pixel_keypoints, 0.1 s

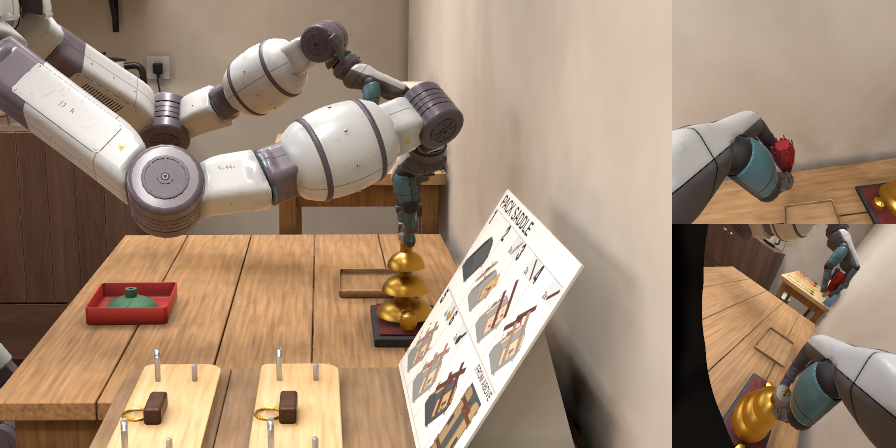R 127 16 1826, 0 98 20, -4 -20 98, 10, tips 21 37 153, 24 80 155, 9 54 84. L 114 -178 2125, 9 98 -19, -98 6 -20, 0, tips 22 -44 152, 24 -74 154, 9 -56 78. Base. Camera 590, 0 -98 -22

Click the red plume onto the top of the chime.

R572411499568513502573510496t502514496i502487496m500500496 L548287500550370500557370500t503480493i503519493m500500500 B500500500
